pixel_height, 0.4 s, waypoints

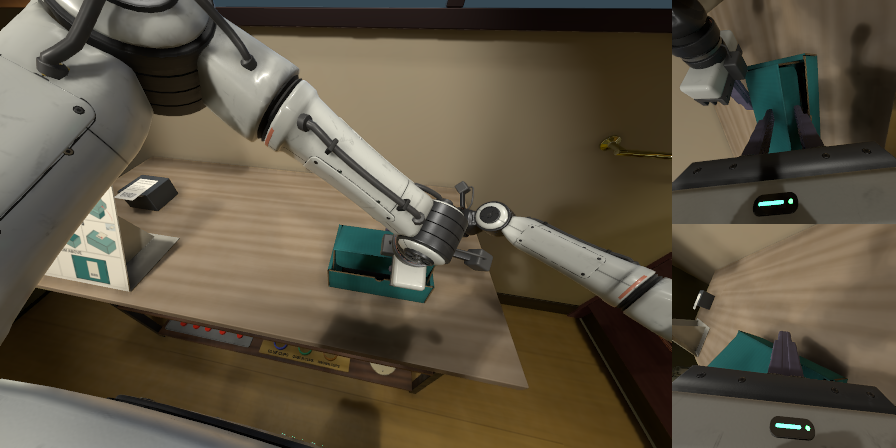R 161 471 455, -64 60 48, 72 68 10, 0. L 136 413 304, 10 86 49, -17 50 -85, 38. Base. Head 12 45. Camera 542, 0 71 71, 100 0 0

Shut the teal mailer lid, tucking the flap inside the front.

R390227071500500500500 L395259125500500500499 B500500500 E500500
